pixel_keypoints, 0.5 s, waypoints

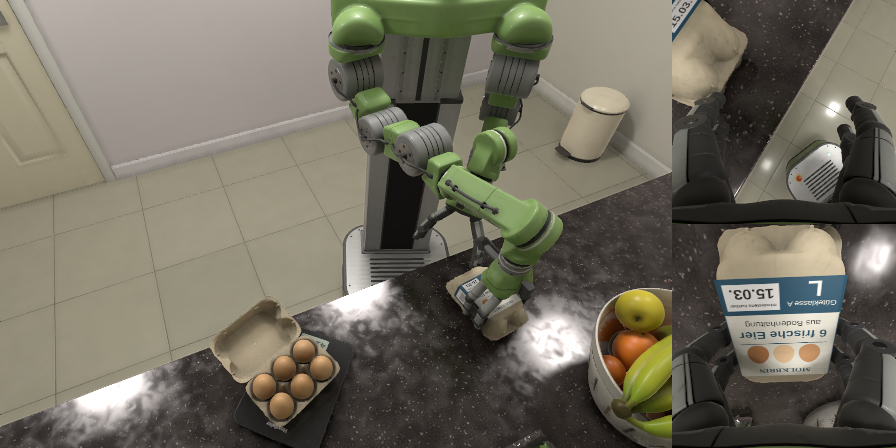R 330 170 926, 3 65 76, 88 -38 29, 95, tips 18 -56 147, 18 55 147, -18 57 147, -18 -56 146. L 264 56 1048, -35 90 27, -80 -43 42, 126, tips 18 74 146, 18 -71 147, -18 -74 147, -18 74 147. Camera 860, -1 -66 -75

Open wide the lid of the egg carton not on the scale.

R658579480637637501675597476t500526499i500461497m500461498r500541496 L630463498581511499636553501t501499500i500494498
